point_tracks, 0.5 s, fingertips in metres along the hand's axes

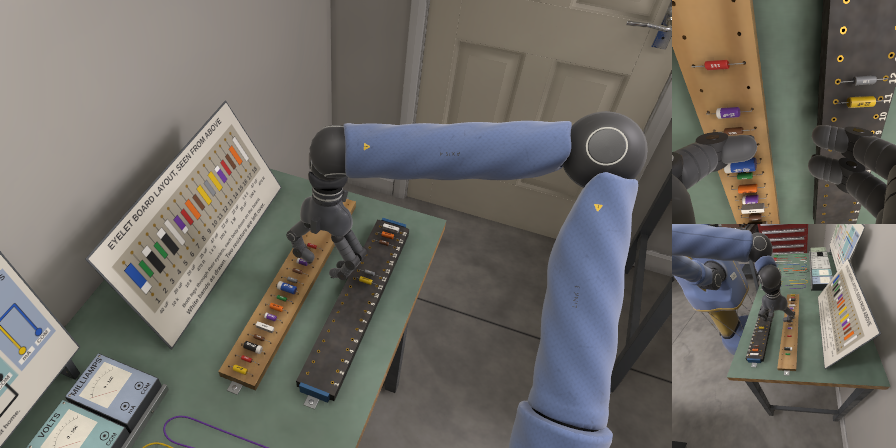R -27 91 1300, -5 80 60, 87 33 -37, 48, tips 0 -36 159, 15 34 160, -15 34 160. Base. Camera 1945, 0 -67 -75
0: (324.8, 220.4, 1.228)
1: (308.9, 259.6, 1.313)
2: (336.3, 271.0, 1.287)
3 thumb: (0.000, -0.036, 0.159)
4 index: (0.015, 0.034, 0.160)
5 middle: (-0.015, 0.034, 0.160)
base: (0.000, 0.000, 0.000)

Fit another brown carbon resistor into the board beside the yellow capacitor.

0: (295.6, 225.8, 1.259)
1: (281.3, 263.5, 1.344)
2: (307.6, 275.0, 1.319)
3 thumb: (0.000, -0.037, 0.159)
